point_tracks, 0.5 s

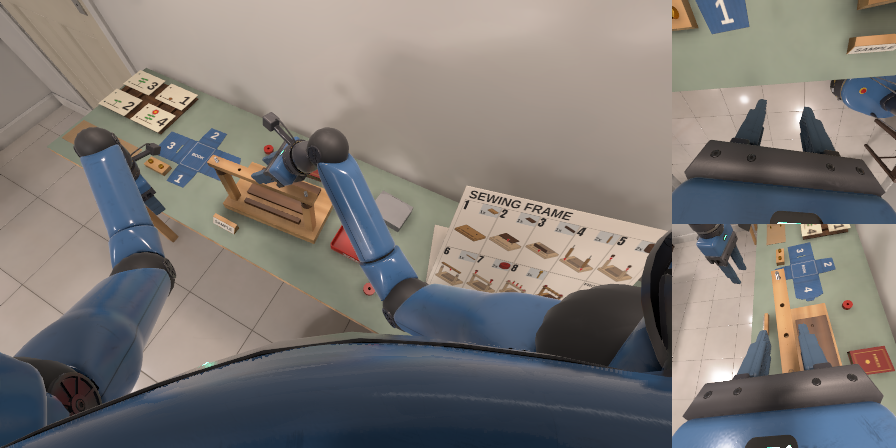R -166 -126 724, -68 4 73, 40 -81 42, 40. L -494 -58 842, -2 46 89, 72 62 -31, 48. Base. Camera 828, 0 -46 -89
0: (293.5, 159.0, 0.637)
1: (256.6, 178.6, 0.712)
2: (269.6, 159.3, 0.737)
10: (125.9, 175.0, 0.736)
11: (158.5, 209.3, 0.831)
12: (144.9, 194.0, 0.853)
base: (0.000, 0.000, 0.000)

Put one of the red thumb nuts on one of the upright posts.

0: (293.6, 159.0, 0.636)
1: (256.6, 178.6, 0.711)
2: (269.6, 159.3, 0.737)
10: (126.2, 176.0, 0.739)
11: (159.5, 209.7, 0.835)
12: (145.4, 195.1, 0.856)
base: (0.000, 0.001, -0.003)
